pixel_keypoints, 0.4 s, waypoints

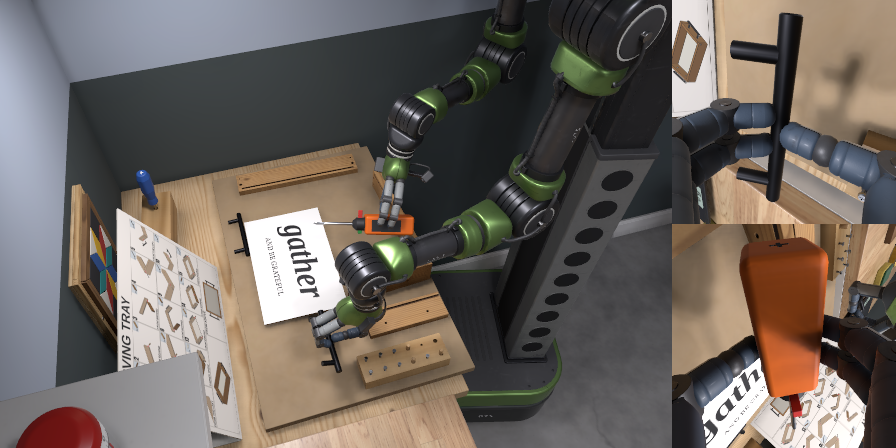R 108 -9 1251, -21 98 0, 8 2 -100, 35, tips 0 -24 143, 12 28 147, -12 29 147. L -14 231 1109, -52 64 57, 81 15 57, 3, tips 0 6 125, 12 -13 130, -12 -14 129. Base. Camera 1951, -3 -64 -77

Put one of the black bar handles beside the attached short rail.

R558413500546492494549491506t500535481i500467488m500468488 L549601505519646512512640520t500485489i500516491m500514492 B500500500
